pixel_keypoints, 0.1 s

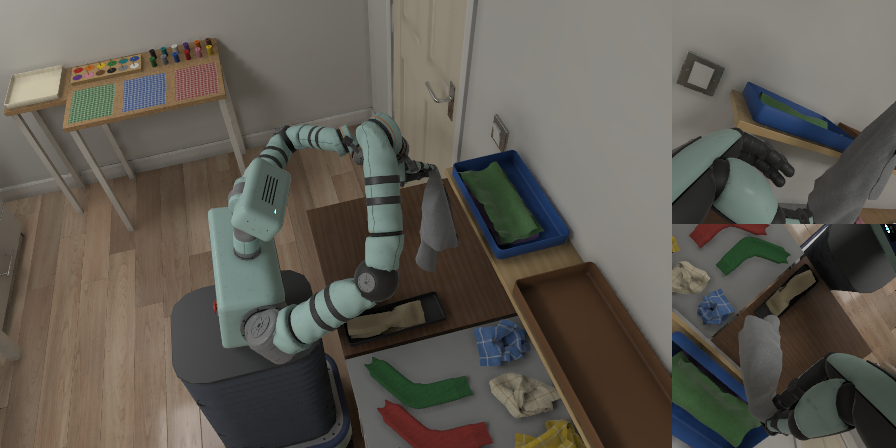R 211 -120 1245, 90 -5 44, -35 53 77, 0, tips 11 35 105, 18 39 104, 2 39 106. L 156 -110 1497, 24 88 -42, -97 23 -7, 33, tips 13 -17 104, 18 -62 105, 4 -62 105. Base. Camera 2262, -9 -64 -76

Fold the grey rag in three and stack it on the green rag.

R547419500595414498589424502t504523489i497487493m502492495 L544384500548440500565435500t500500500i500500500m500499500 B500500500
